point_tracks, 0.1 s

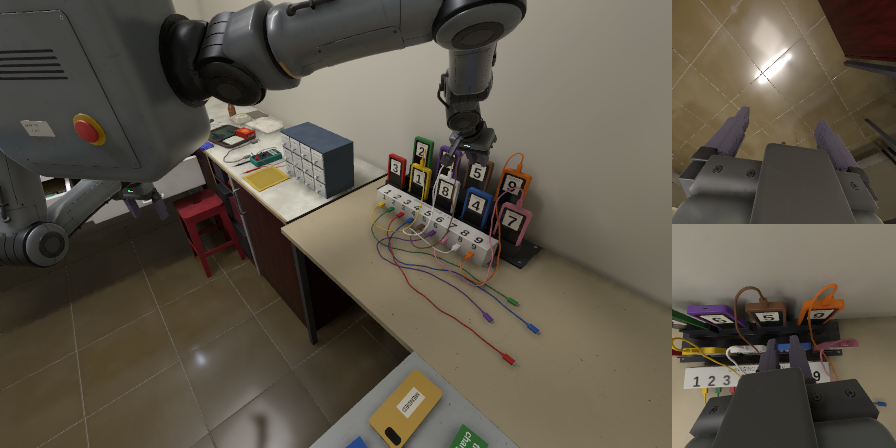R 393 -177 846, 54 36 77, 69 33 -64, 18. L -630 -34 1044, 5 78 62, 98 7 -18, 94. Base. Camera 672, -5 -78 -62
0: (469.5, 133.1, 0.754)
1: (471.4, 157.0, 0.858)
2: (485.2, 159.8, 0.833)
10: (133.0, 182.4, 0.970)
11: (164.1, 214.1, 1.034)
12: (134.7, 211.8, 1.055)
base: (0.000, 0.000, 0.000)

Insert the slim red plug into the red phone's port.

0: (473.2, 139.3, 0.732)
1: (472.6, 167.5, 0.835)
2: (487.6, 169.0, 0.811)
10: (133.0, 182.3, 0.970)
11: (164.1, 214.1, 1.034)
12: (134.7, 211.8, 1.055)
